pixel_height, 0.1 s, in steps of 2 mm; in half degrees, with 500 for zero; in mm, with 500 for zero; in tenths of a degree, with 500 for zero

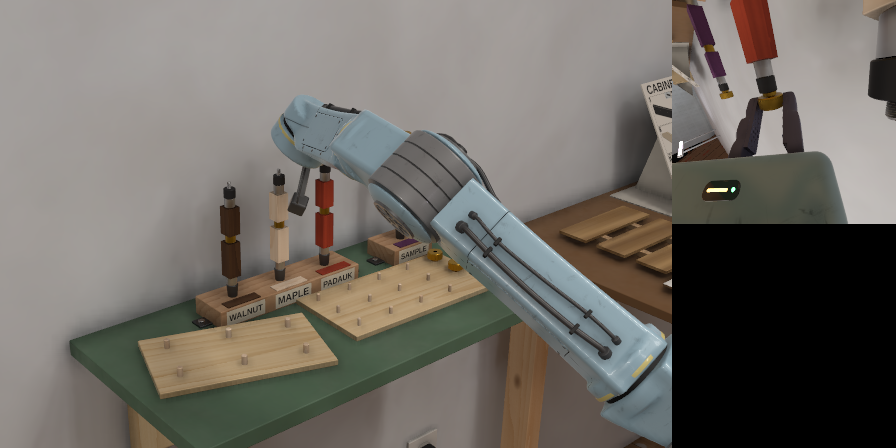R -24 498 1467, 5 46 88, -100 1 5, 24. Base. Camera 1598, 0 39 92, 100 -1 0

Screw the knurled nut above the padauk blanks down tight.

R316152550500509500492 B500500500
